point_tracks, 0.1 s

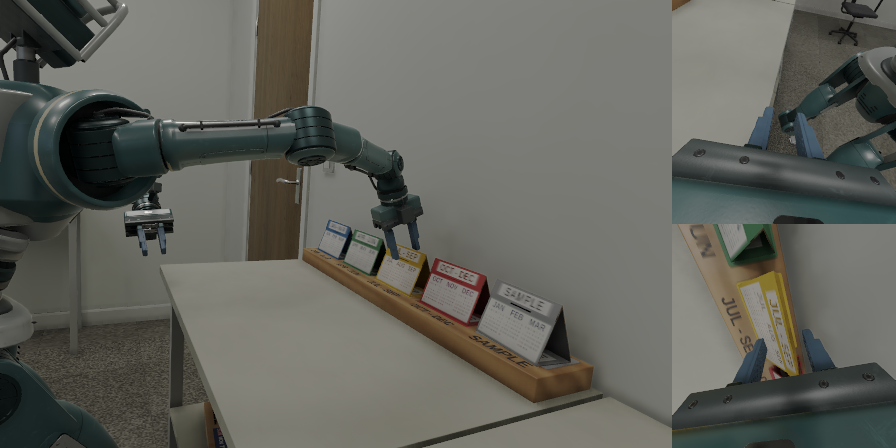R 164 60 1082, 25 92 31, 86 -36 36, 50. L -431 59 1081, 38 66 -65, -89 8 -45, 30. Base. Camera 340, 7 -99 -15
0: (393.7, 201.2, 1.044)
1: (392.2, 254.0, 1.069)
2: (415.9, 242.9, 1.094)
10: (147.0, 215.1, 1.158)
11: (141.7, 249.1, 1.070)
12: (164.1, 246.9, 1.092)
base: (0.000, 0.000, 0.000)

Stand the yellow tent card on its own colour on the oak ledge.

0: (389.5, 188.3, 1.033)
1: (388.1, 242.0, 1.058)
2: (412.1, 231.1, 1.083)
10: (146.9, 215.1, 1.158)
11: (141.6, 249.1, 1.070)
12: (164.0, 246.9, 1.092)
